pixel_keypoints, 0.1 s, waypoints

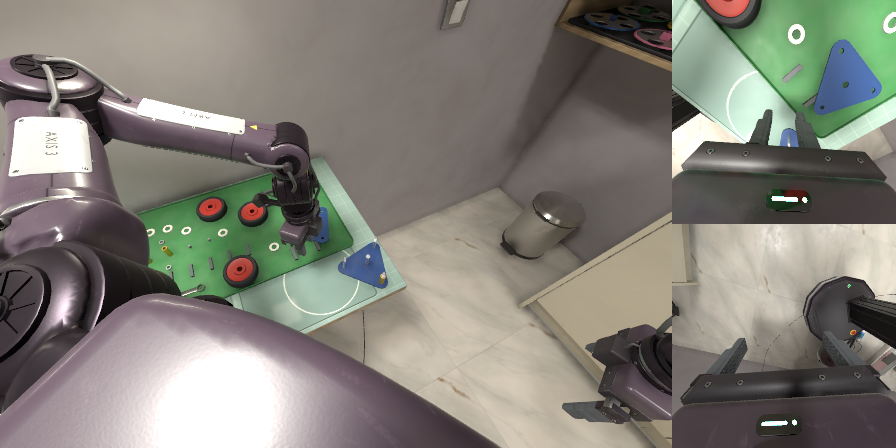R 407 251 433, 0 58 81, -70 58 -42, 110. L -77 51 664, 1 59 81, 34 -76 55, 33. Base. Head 30 54. Camera 1470, 0 -59 -81

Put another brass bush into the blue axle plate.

R820712500759682500735780500 L451482502463514502453539502 B500500500 E500500
